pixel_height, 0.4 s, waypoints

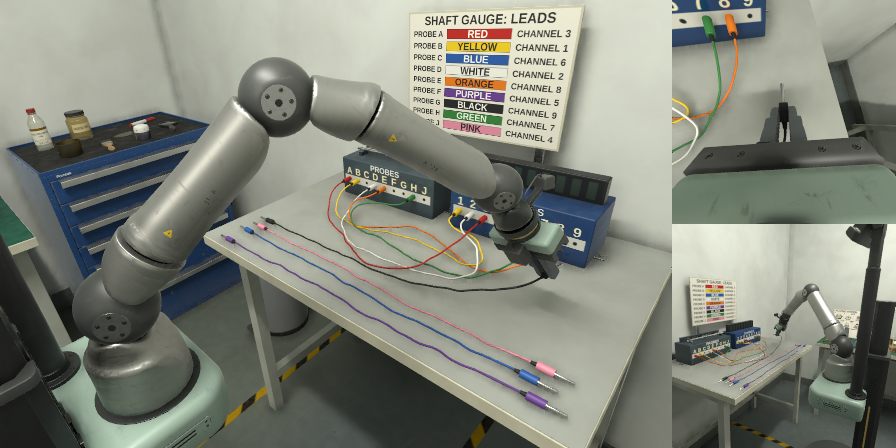R 351 468 639, 54 83 14, 56 -23 -80, 12. Base. Camera 557, -4 47 88, 100 7 0

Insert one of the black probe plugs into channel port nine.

R549256084497479500488 B500500500
